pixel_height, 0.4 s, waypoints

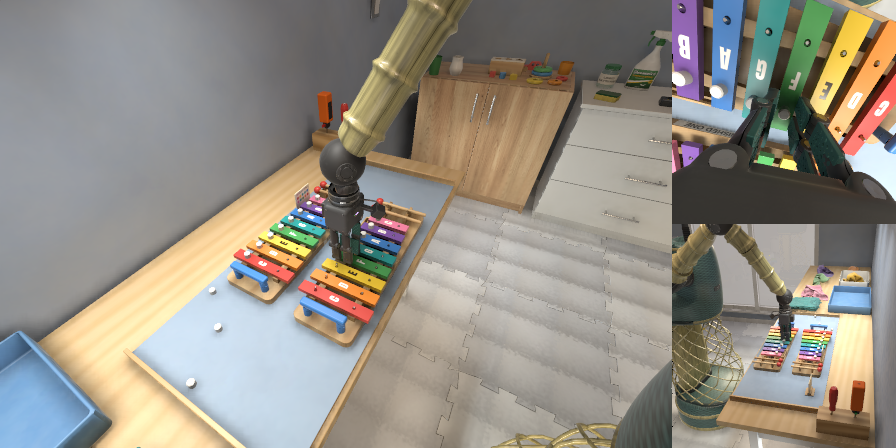R 0 509 513, 0 100 0, -51 0 -86, 24. Base. Camera 581, -3 64 77, 100 5 0

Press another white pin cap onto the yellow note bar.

R336243103500500500505 B500500500
